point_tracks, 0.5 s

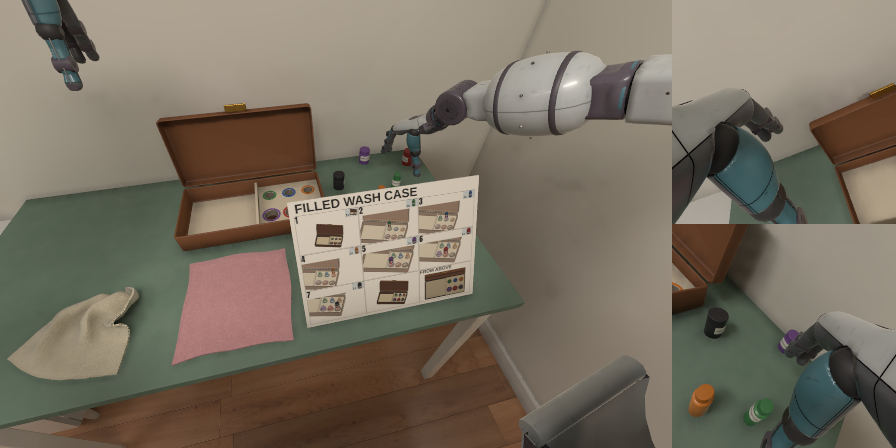R 204 -203 888, -2 67 74, -55 -63 55, 119, tips 21 -14 152, 30 130 154, 6 130 154. L -447 -278 491, 0 67 74, 39 68 -62, 119, tips 22 14 152, 30 -130 154, 6 -130 154. Base. Head -23 48. Camera 653, 0 -67 -74
0: (408.1, 122.9, 0.799)
1: (415.4, 170.2, 0.850)
2: (385.6, 147.9, 0.927)
3: (0.021, -0.014, 0.152)
4: (0.030, 0.130, 0.154)
5: (0.006, 0.130, 0.154)
10: (21.1, -28.9, 0.402)
11: (70.5, 77.7, 0.448)
12: (84.2, 50.8, 0.534)
13: (0.022, 0.014, 0.152)
14: (0.030, -0.130, 0.154)
15: (0.006, -0.130, 0.154)
base: (0.000, 0.000, 0.000)
head: (-0.402, 0.836)

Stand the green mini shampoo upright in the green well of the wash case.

0: (412.2, 124.4, 0.805)
1: (419.0, 171.1, 0.857)
2: (389.6, 148.3, 0.933)
5: (0.006, 0.130, 0.155)
10: (20.1, -30.6, 0.400)
11: (69.9, 76.6, 0.447)
12: (83.7, 49.7, 0.532)
